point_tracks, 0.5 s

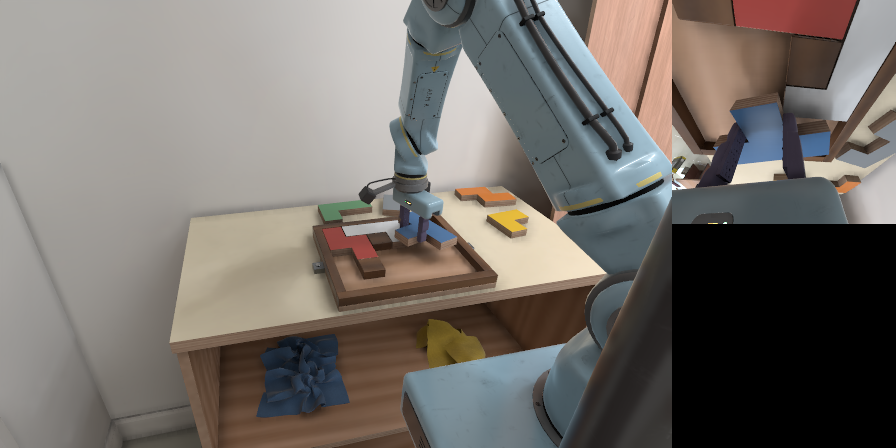R 146 4 846, 1 87 49, -52 -41 75, 43. Base. Camera 486, 0 -87 -49
0: (409.8, 171.0, 0.788)
1: (415.0, 231.1, 0.823)
2: (395.5, 218.6, 0.870)
base: (0.000, 0.000, 0.000)

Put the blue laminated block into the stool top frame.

0: (431.3, 172.9, 0.795)
1: (430.4, 231.9, 0.832)
2: (420.4, 220.7, 0.875)
